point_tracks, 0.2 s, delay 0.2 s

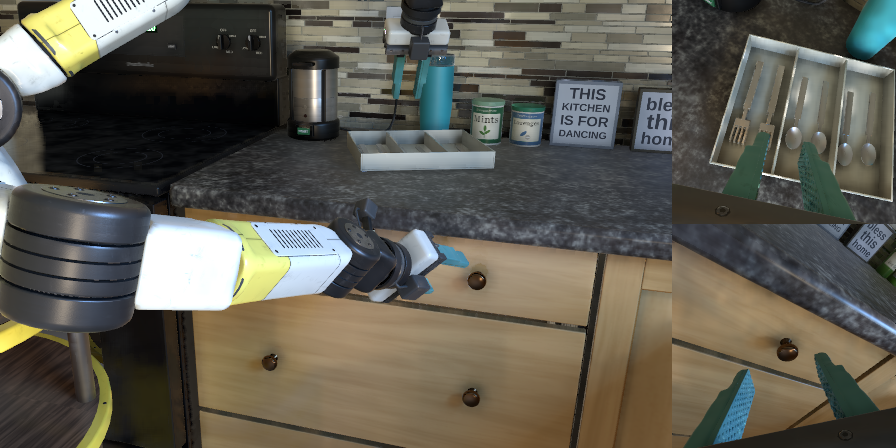R 161 74 1002, 60 13 79, 68 -59 -42, 60. L 136 -257 1268, -6 65 75, 99 -3 10, 30. Camera 484, 1 -94 -33
0: (400.0, 265.8, 0.907)
1: (421.5, 286.3, 1.019)
2: (461.0, 256.7, 0.986)
10: (415.0, 35.2, 1.178)
11: (418.5, 89.3, 1.271)
12: (392.8, 89.4, 1.266)

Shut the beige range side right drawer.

done
